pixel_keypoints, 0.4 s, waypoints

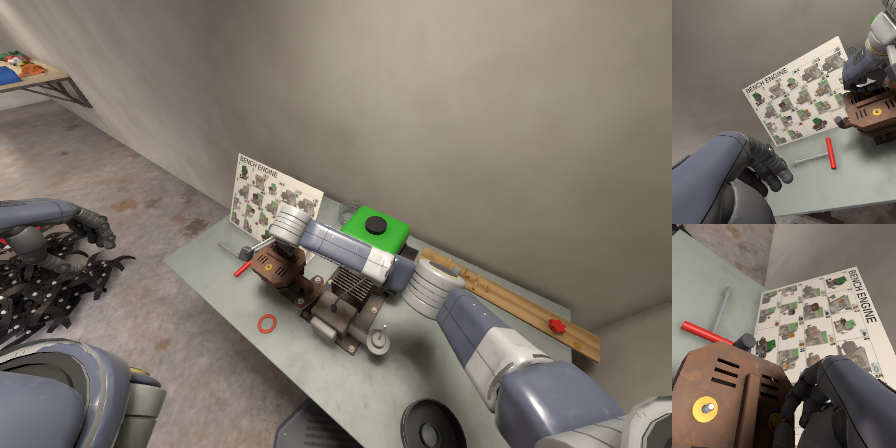R -142 72 661, 11 62 77, -56 -61 56, 0, tips 17 36 105, 19 57 107, 6 43 67, -9 40 60, -21 39 54. L -411 50 374, 0 68 73, -25 71 -66, 35, tips 15 -22 124, 21 -72 126, 4 -72 125, -13 -73 121, -28 -74 110. Base. Head 5 47. Camera 722, 0 -68 -73

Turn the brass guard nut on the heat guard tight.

R437498500454540498449531505t501497500i500504500m500500502r500500501l500500501 L180462502t500500501i500500500m500500500r500500500l499501500 B500500500
